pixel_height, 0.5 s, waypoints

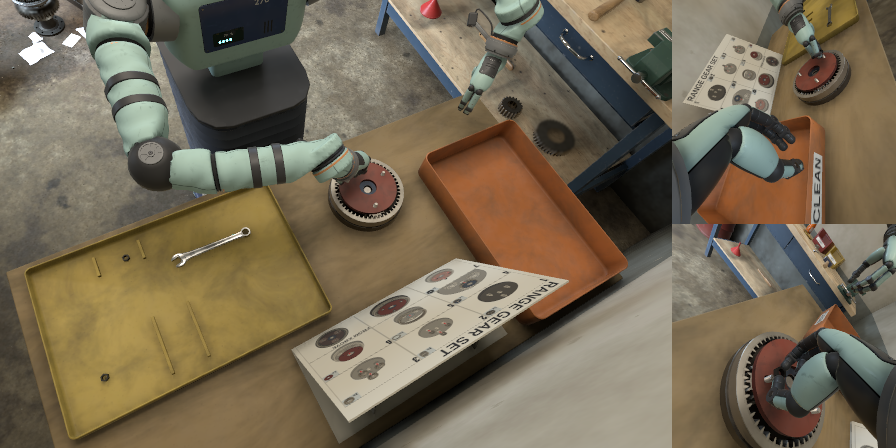R 132 821 498, 0 100 0, 79 0 61, 4, tips 15 27 90, 15 49 91, 5 37 58. L 382 722 654, 1 100 0, 38 0 93, 20, tips 12 -23 104, 20 -55 106, 6 -56 105. Base. Camera 890, 11 90 42, 99 -12 0

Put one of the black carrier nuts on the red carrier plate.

R348181056500500500498t500502499i500498499m500500500 L466102168t500499500i500500500m500500500 B500500500
